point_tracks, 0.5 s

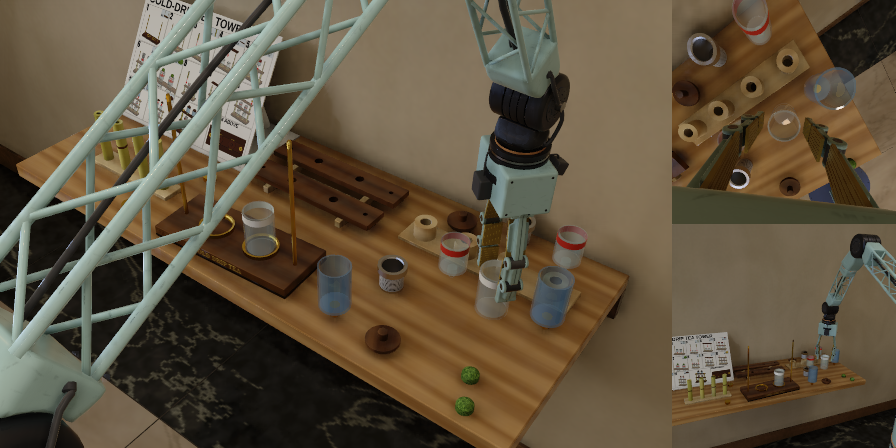R 272 81 1283, 0 78 63, 18 62 -77, 79. Base. Camera 957, 0 -78 -63
0: (506.4, 214.9, 1.208)
1: (486.7, 251.8, 1.321)
2: (506.6, 290.8, 1.246)
base: (0.000, 0.000, 0.000)

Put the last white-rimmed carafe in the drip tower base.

0: (506.1, 214.9, 1.208)
1: (489.6, 257.8, 1.309)
2: (503.0, 284.2, 1.258)
